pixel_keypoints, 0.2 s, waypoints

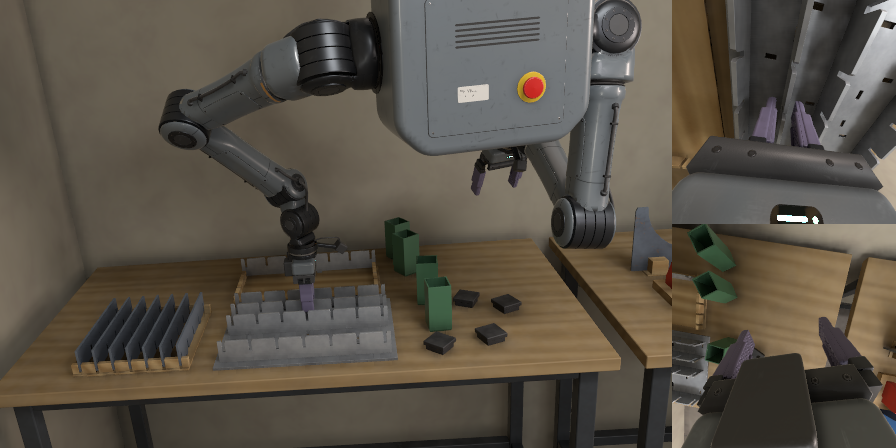R 391 -97 1610, -5 71 71, 94 -20 27, 94. L -65 186 1536, 8 94 34, -2 34 -94, 24. Base. Camera 742, -8 -94 -34

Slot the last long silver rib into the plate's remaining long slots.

R668382500636446500676433500 L466537497470614497471601497 B500500500
